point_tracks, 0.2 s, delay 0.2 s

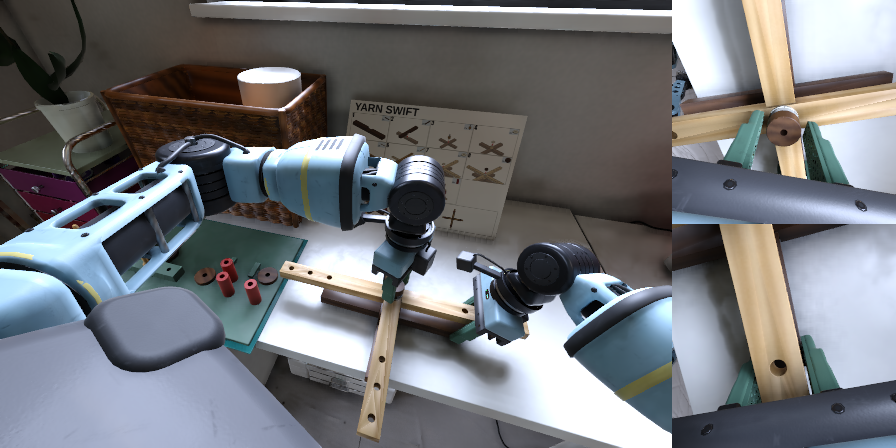R 228 191 527, -34 63 70, 30 -63 72, 35. L 108 112 508, 1 75 66, 64 -51 58, 42. Base. Head 39 41. Camera 509, 0 -75 -66
0: (506.0, 296.3, 0.443)
1: (457.0, 338.8, 0.507)
2: (456.8, 312.4, 0.546)
10: (405.5, 237.2, 0.429)
11: (403.6, 274.4, 0.526)
12: (385.9, 296.5, 0.490)
base: (0.000, 0.000, 0.000)
head: (0.688, 0.722)

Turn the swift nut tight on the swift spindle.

0: (505.9, 296.2, 0.443)
1: (456.9, 336.3, 0.510)
2: (456.7, 314.5, 0.543)
10: (405.5, 237.1, 0.429)
11: (398.0, 281.4, 0.514)
12: (392.1, 288.7, 0.502)
